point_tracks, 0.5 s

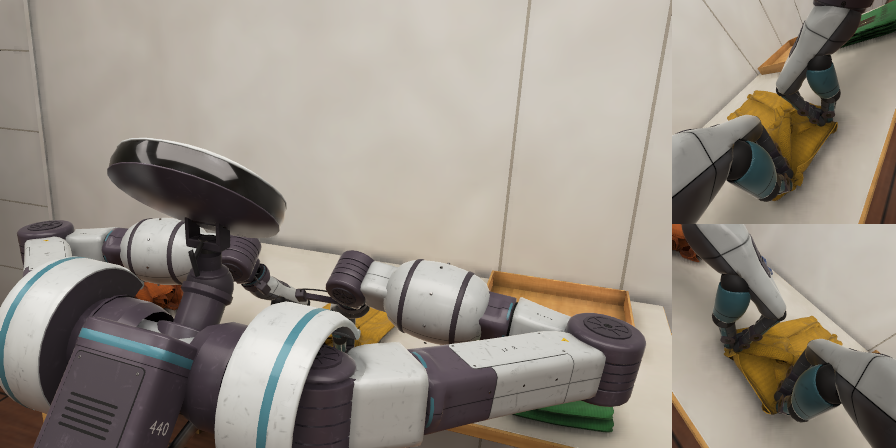R 13 286 1324, -2 96 27, 6 -27 96, 0, tips 21 51 154, 30 63 155, 6 68 154. L -110 267 1374, -5 96 28, -78 14 -61, 0, tips 20 -48 154, 29 -61 154, 5 -63 154. Base. Camera 1487, 3 -95 -30
0: (342.0, 303.0, 1.292)
1: (340.7, 356.4, 1.315)
2: (341.2, 352.0, 1.334)
3: (0.021, 0.051, 0.154)
4: (0.030, 0.063, 0.155)
5: (0.006, 0.068, 0.154)
10: (287.6, 291.8, 1.340)
11: (282.6, 342.2, 1.367)
12: (289.9, 339.8, 1.380)
13: (0.020, -0.048, 0.154)
14: (0.029, -0.061, 0.154)
15: (0.005, -0.063, 0.154)
base: (0.000, 0.000, 0.000)

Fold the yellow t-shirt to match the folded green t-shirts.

0: (343.0, 299.6, 1.292)
1: (341.6, 353.1, 1.314)
2: (342.1, 348.9, 1.333)
3: (0.023, 0.071, 0.146)
4: (0.029, 0.049, 0.150)
5: (0.006, 0.063, 0.152)
10: (288.3, 288.3, 1.340)
11: (283.0, 338.9, 1.367)
12: (290.3, 336.6, 1.379)
13: (0.024, -0.069, 0.146)
14: (0.029, -0.048, 0.149)
15: (0.006, -0.057, 0.151)
